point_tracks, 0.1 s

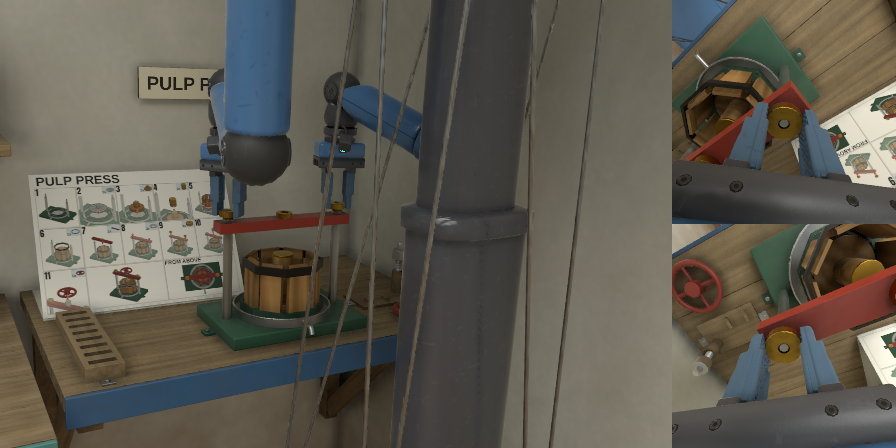R 2 -45 1441, -5 97 22, -95 2 -30, 32. L -202 -28 1324, -4 97 23, -95 -11 30, 32. Base. Camera 1270, 5 -97 -23
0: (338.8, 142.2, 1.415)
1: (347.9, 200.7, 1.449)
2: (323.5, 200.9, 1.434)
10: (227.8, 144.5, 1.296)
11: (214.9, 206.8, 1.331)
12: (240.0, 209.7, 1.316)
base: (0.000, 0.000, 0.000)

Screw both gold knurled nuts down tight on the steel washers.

0: (338.4, 142.3, 1.414)
1: (340.7, 201.4, 1.439)
2: (330.6, 200.5, 1.444)
10: (228.6, 144.7, 1.296)
11: (224.4, 207.5, 1.331)
12: (230.6, 209.5, 1.316)
